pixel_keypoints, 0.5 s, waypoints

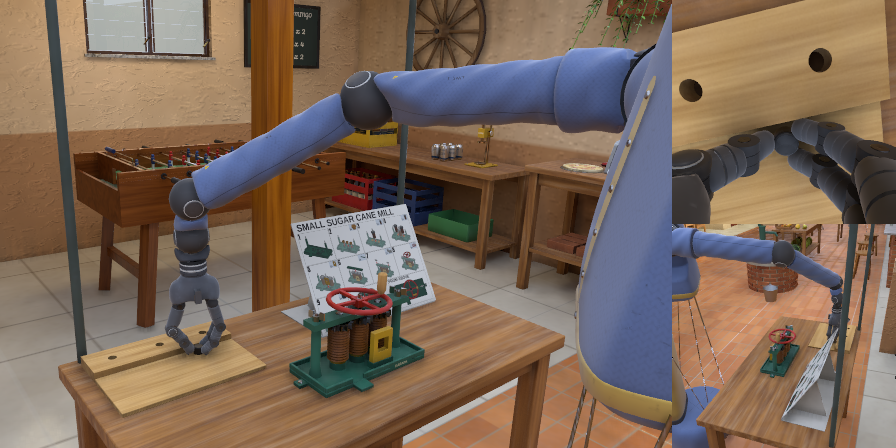R -322 279 1392, -1 96 28, 92 -10 38, 12, tips 0 -19 176, 15 16 178, -15 15 178. Base. Camera 685, 3 -96 -27

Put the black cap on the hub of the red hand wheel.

R362598497361671499369669496t500511496i500491497m500491497 B500500500
